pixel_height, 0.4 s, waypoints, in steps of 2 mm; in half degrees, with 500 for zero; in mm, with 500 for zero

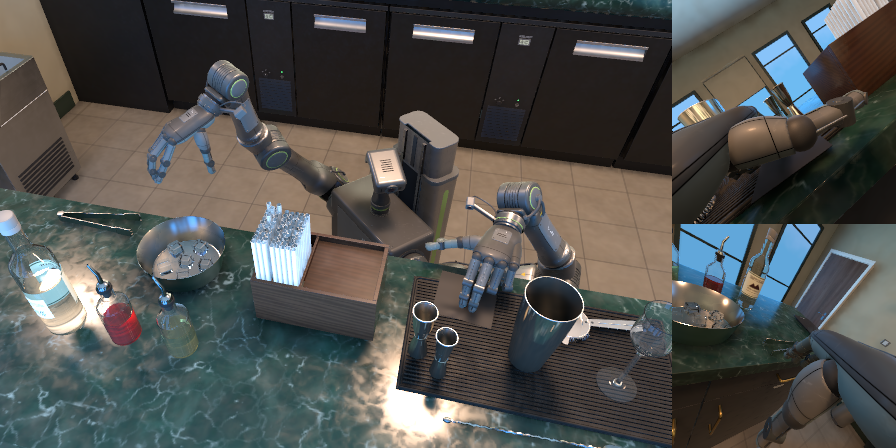R -368 788 987, -14 97 -21, -81 -24 -53, 114, tips 18 -13 147, 25 124 148, 5 125 149, -15 125 145, -33 123 122. L 282 853 656, -28 82 -50, 39 57 72, 41, tips 135 -34 76, 26 -92 150, 5 -94 150, -12 -48 80, -25 -46 72. Camera 1958, 0 70 72, 100 0 0

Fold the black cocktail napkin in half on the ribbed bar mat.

L476286552500495499485t499500500i500503500m500504499r500500501l500500500
